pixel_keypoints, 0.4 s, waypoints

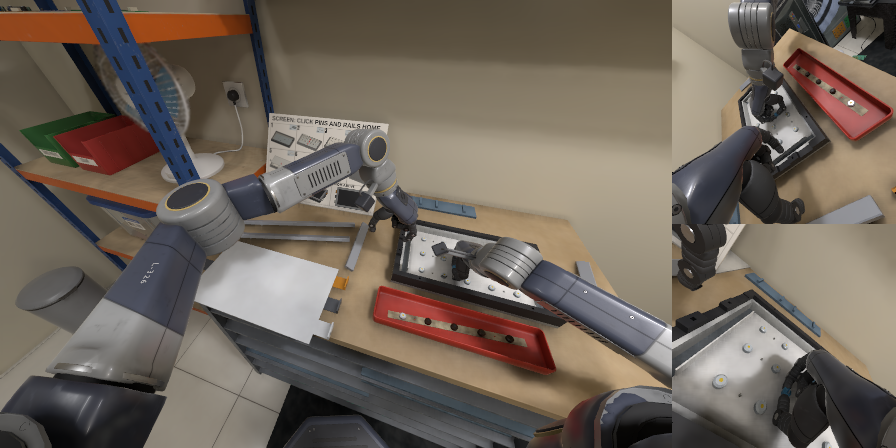R 320 127 607, 2 69 72, 32 -69 65, 0, tips 18 36 103, 19 57 106, 7 45 63, -10 43 56, -22 42 51. L 136 24 569, -12 59 80, -95 -30 8, 47, tips 15 -4 123, 15 -89 124, 6 -44 74, -10 -40 66, -21 -39 59. Base. Camera 515, 0 -74 -68

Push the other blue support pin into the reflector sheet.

R635531512616579503616566512t500504500i501494499m500500500r500499500l500500500 L570465502538506502567519501t500499500i500500500m500500500r500500500l500500500 B500500500
